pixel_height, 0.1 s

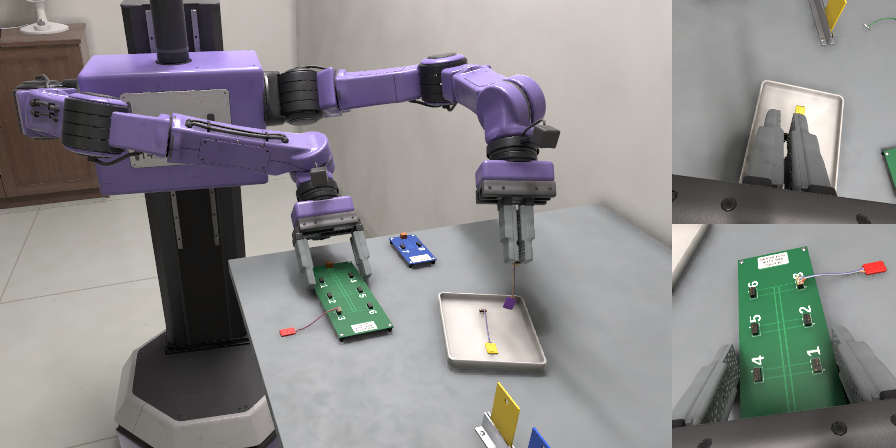R 8 498 752, 24 63 -74, -95 0 -31, 79. L 244 397 656, -1 74 -67, -100 1 3, 9. Camera 519, 1 48 88, 100 -1 0

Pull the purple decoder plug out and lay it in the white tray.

R337280010502500501490 L516267100500500500491
